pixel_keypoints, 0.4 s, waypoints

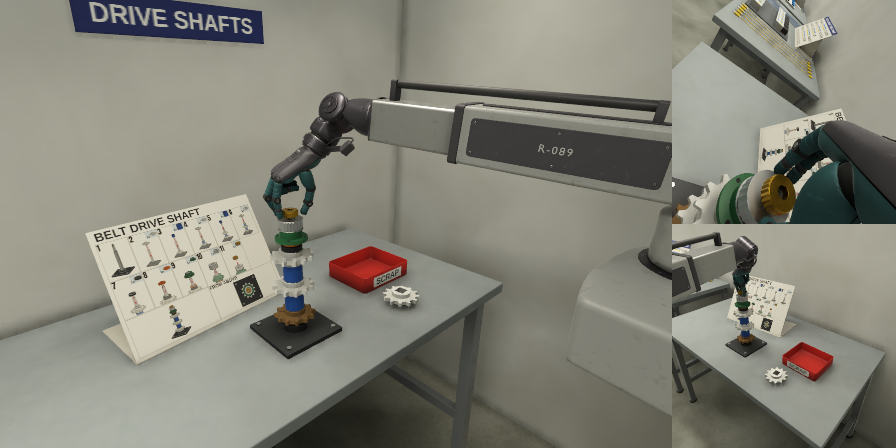R -97 -30 871, -3 91 41, -93 13 -35, 41, tips 15 20 122, 24 75 123, 6 77 123, -8 30 74, -18 31 66. Base. Camera 560, -1 -94 -33

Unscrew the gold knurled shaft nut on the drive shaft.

R448398495465481471444476523t500500500i500500500m500499500r499501503l500502503 B500500500
